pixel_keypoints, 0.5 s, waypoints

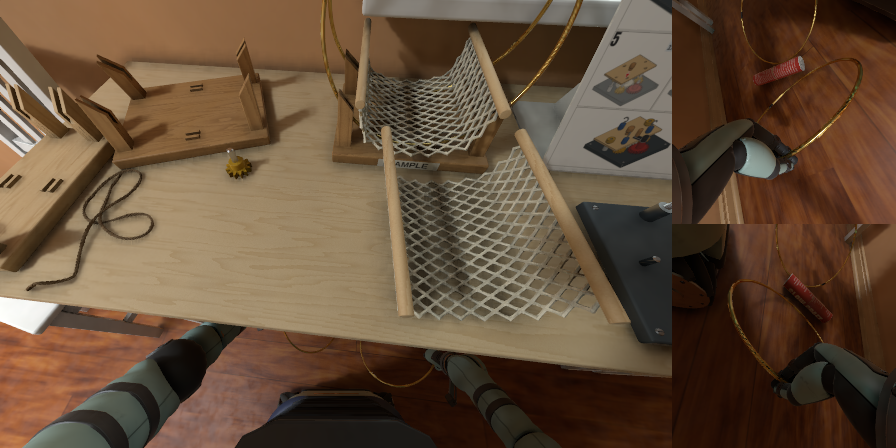R 332 468 785, 36 66 66, -61 -37 70, 0, tips 12 40 102, 17 43 105, 4 40 105. L -200 281 842, -45 40 80, -86 4 -50, 0, tips 11 -41 103, 18 -42 105, 3 -43 106. Base. Head 0 32. Camera 1064, 0 -49 -87

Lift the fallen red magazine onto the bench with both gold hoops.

R591688505597707504592700504t503520489i499483491m500492495 L453608500t503491496i498509496m501506497 B500500500 E501500
